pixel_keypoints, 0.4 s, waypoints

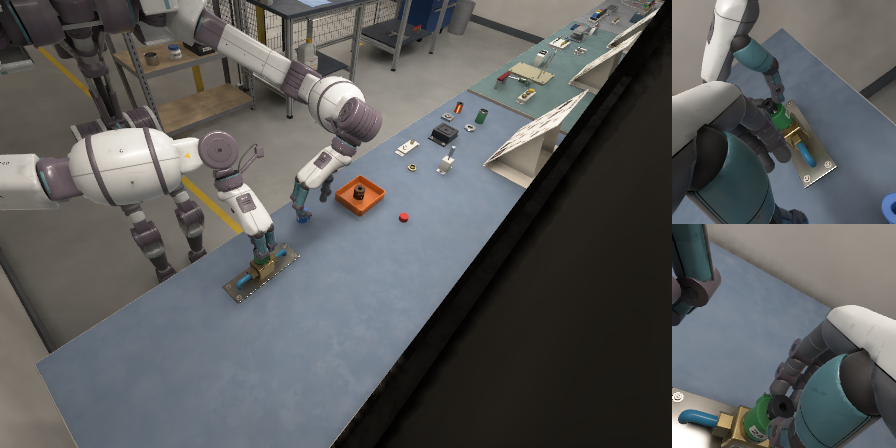R -196 52 833, -10 65 75, 59 65 -48, 17, tips 20 38 153, 33 77 154, 8 74 154. L -63 -58 894, -9 66 75, 73 -47 50, 52, tips 21 -22 153, 30 -94 155, 6 -94 155. Camera 804, 9 -65 -75

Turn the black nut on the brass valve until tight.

R418481500420525496425533505t504511497i499494498m500497499 L478415501485459498467475503t500499500i500500500m500500500
